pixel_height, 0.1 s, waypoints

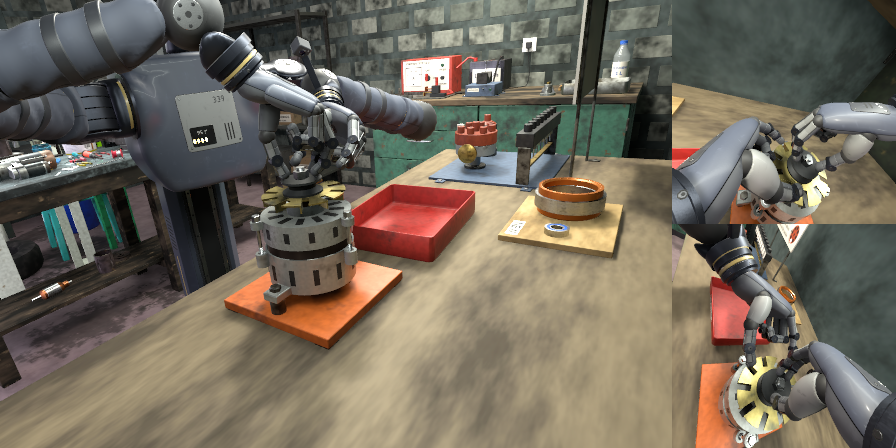R -65 140 572, 0 100 -1, 96 1 28, 27, tips 16 26 124, 24 68 126, 6 68 125, -10 40 65, -21 39 59. L -38 141 614, -46 50 -74, -85 0 53, 45, tips 15 -6 125, 15 -87 125, 6 -44 74, -10 -40 68, -21 -39 60. Camera 345, -3 37 93, 100 9 0

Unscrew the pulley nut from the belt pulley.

R299166206500588500501t500500501m501500499r500501499l500500501 L337141223512509486500t500500500i500500500m500500500r500500498l500500500
